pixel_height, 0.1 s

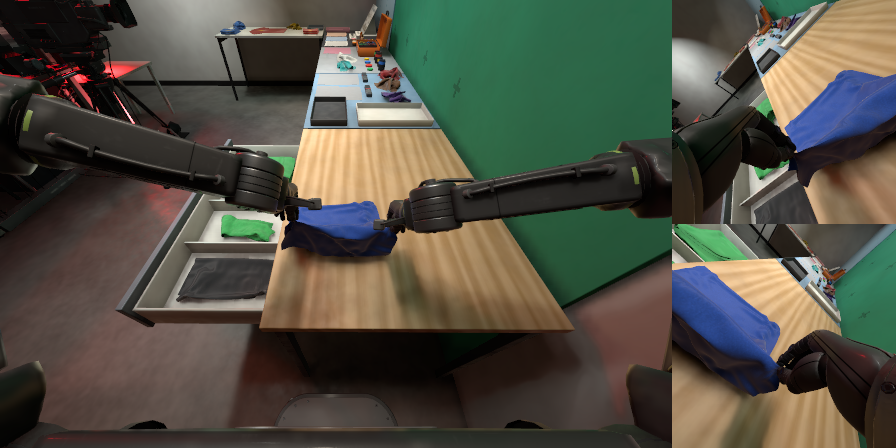R 137 410 346, 0 100 3, 0 -3 100, 0, tips 14 45 99, 19 52 106, 5 39 102, -11 41 102, -23 42 92. L -96 363 347, 0 100 4, 0 4 -100, 0, tips 13 -38 104, 19 -43 106, 4 -38 104, -11 -38 103, -23 -40 92. Base. Head 0 48. Camera 673, 0 74 67, 100 0 0

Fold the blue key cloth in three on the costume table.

R393242243497500500500t504523484i497474488m500497498r500500500l500500500 L292231285496500500500t506465475i496524487m500510494r500500500l500499500 B500500500
